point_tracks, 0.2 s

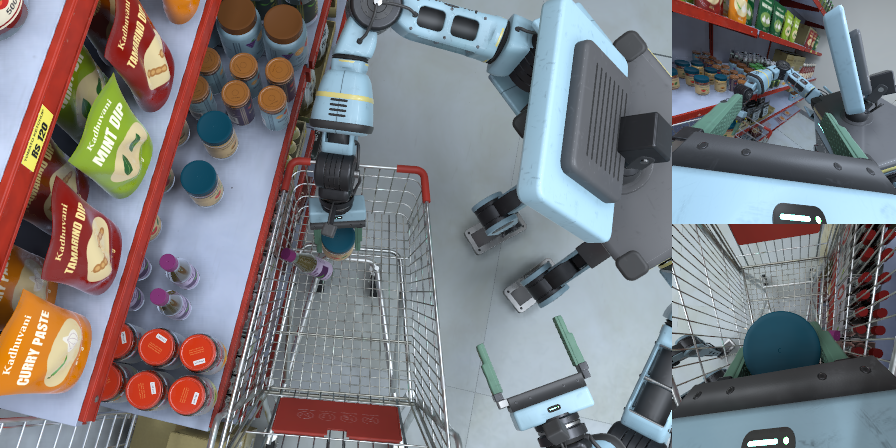R 5 43 1461, 3 69 72, -100 6 -1, 69. L 274 169 1027, -33 -90 30, 94 -35 -2, 110. Camera 2257, 0 -24 -97
0: (335.9, 203.1, 1.374)
1: (358.6, 242.5, 1.462)
2: (316.2, 244.8, 1.460)
10: (554.0, 416.9, 0.992)
11: (561.5, 322.2, 1.025)
12: (478.6, 352.4, 1.028)

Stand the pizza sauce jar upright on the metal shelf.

0: (336.0, 197.4, 1.346)
1: (352.2, 240.8, 1.432)
2: (313.9, 237.1, 1.433)
10: (554.5, 416.7, 0.991)
11: (562.0, 322.0, 1.025)
12: (479.0, 352.2, 1.028)
